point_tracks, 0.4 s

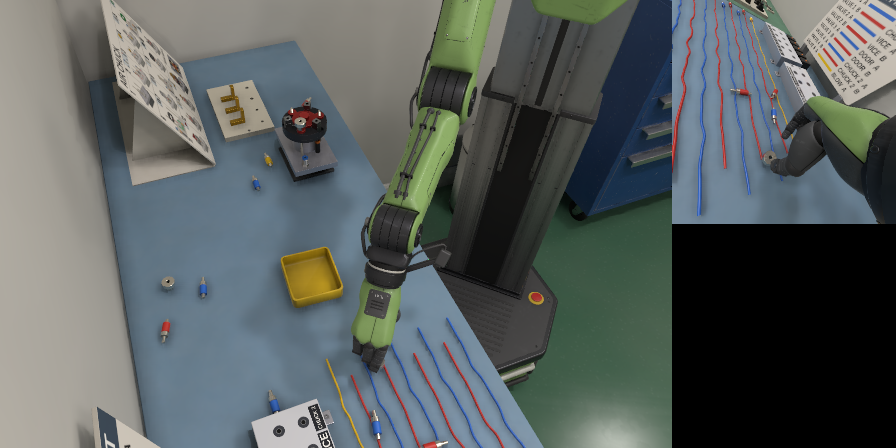R 72 214 958, 0 66 76, -31 72 -62, 23, tips 15 20 125, 15 73 125, 6 43 74, -10 40 66. Base. Camera 927, 1 -66 -76
0: (382.5, 312.3, 0.867)
1: (381.2, 339.9, 0.971)
2: (374.3, 362.1, 0.944)
3: (0.015, 0.020, 0.125)
4: (0.015, 0.073, 0.125)
5: (0.006, 0.043, 0.074)
6: (-0.010, 0.040, 0.066)
base: (0.000, 0.000, 0.000)

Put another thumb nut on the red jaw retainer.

0: (382.5, 312.0, 0.868)
1: (381.1, 339.7, 0.972)
2: (374.2, 361.7, 0.945)
5: (0.006, 0.043, 0.073)
6: (-0.010, 0.040, 0.065)
base: (0.000, 0.000, -0.003)
